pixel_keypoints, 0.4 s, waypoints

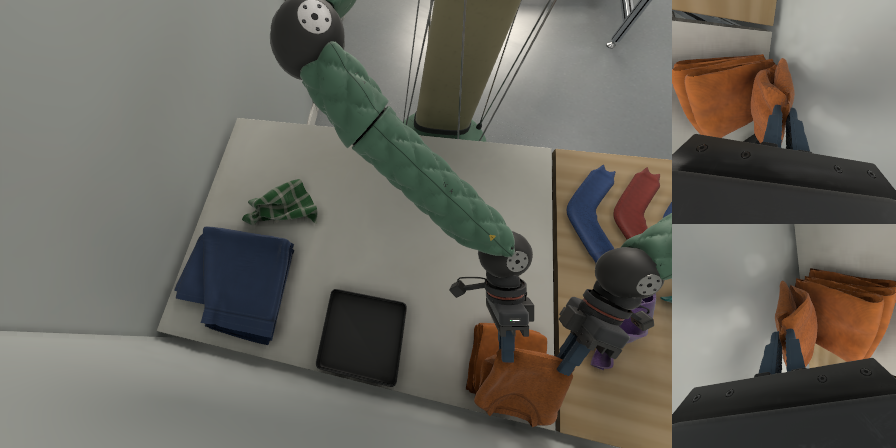R 337 255 631, 14 96 23, 21 -26 94, 8. L 438 271 612, -30 90 32, -22 26 -94, 7. Base. Camera 881, -13 -35 -93

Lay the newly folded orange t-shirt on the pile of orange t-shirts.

R662591560665674561662666550 L748613566718691565714680554 B500500500
